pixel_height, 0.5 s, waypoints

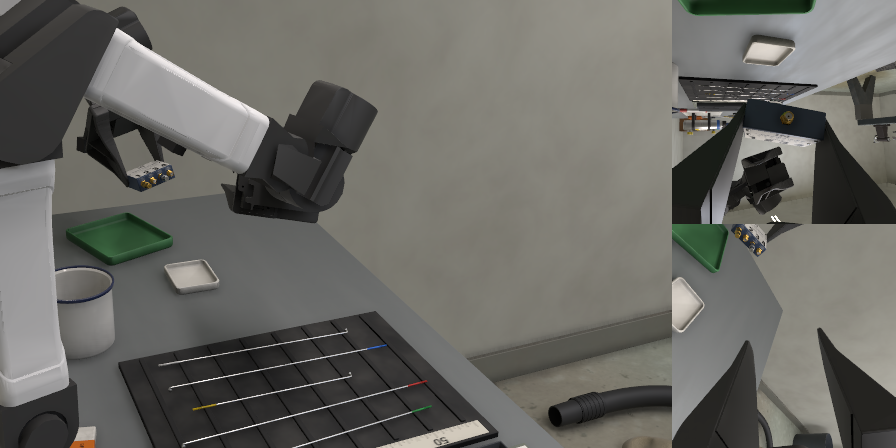R -106 335 934, -31 27 91, 12 -94 32, 50. L -256 427 1139, 59 62 -51, 75 -20 63, 54. Camera 536, 2 40 92, 100 -5 0

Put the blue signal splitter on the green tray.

R231163201500500500500 L108192062495484525491
